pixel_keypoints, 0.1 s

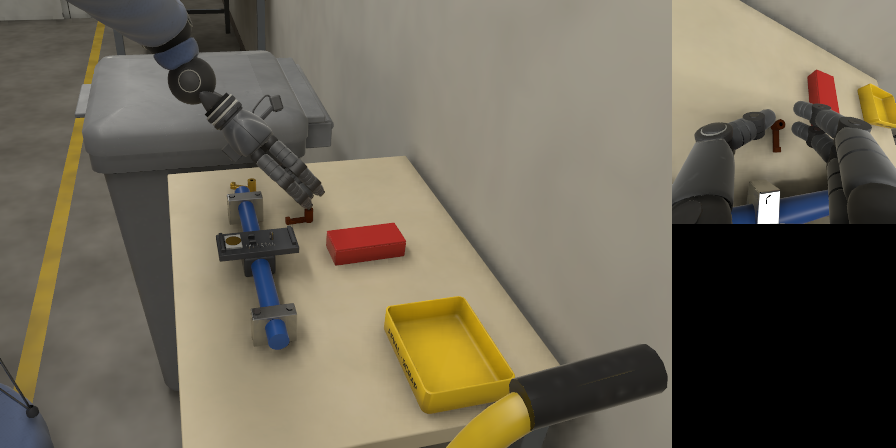R -53 -57 1062, 69 67 25, 22 13 -97, 22, tips 0 -23 176, 15 21 178, -15 22 178. Base. Camera 1420, 5 -83 -56

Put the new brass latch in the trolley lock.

R410361511458433509461436505t500500500i500500500m500500500 B500500500
